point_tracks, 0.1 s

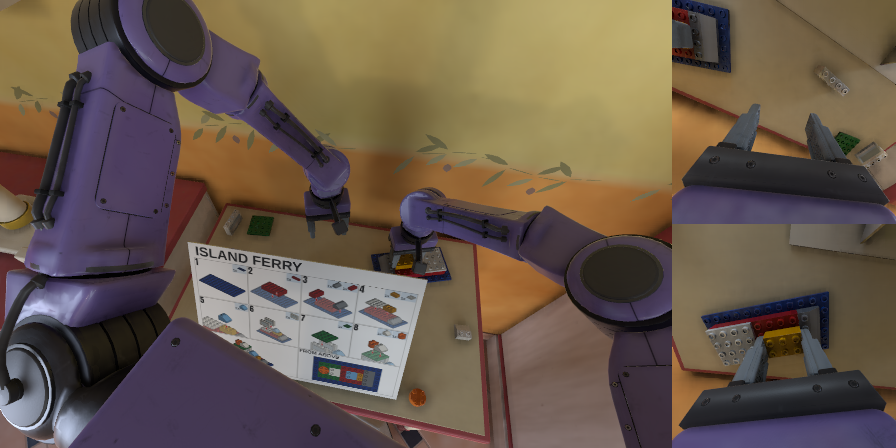R 170 88 775, 0 56 83, -99 10 -7, 47. L -19 13 752, 0 57 82, -99 10 -7, 65. Base. Camera 738, 0 -57 -82
0: (413.6, 232.7, 0.676)
1: (416.5, 257.0, 0.777)
2: (390.4, 259.9, 0.773)
10: (325.9, 196.8, 0.653)
11: (309.5, 230.3, 0.749)
12: (344.3, 226.6, 0.755)
base: (0.000, 0.000, 0.000)

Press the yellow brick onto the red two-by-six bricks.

0: (413.1, 234.0, 0.680)
1: (414.0, 258.2, 0.781)
2: (392.1, 260.7, 0.777)
10: (325.8, 196.8, 0.653)
11: (309.4, 230.3, 0.749)
12: (344.3, 226.6, 0.755)
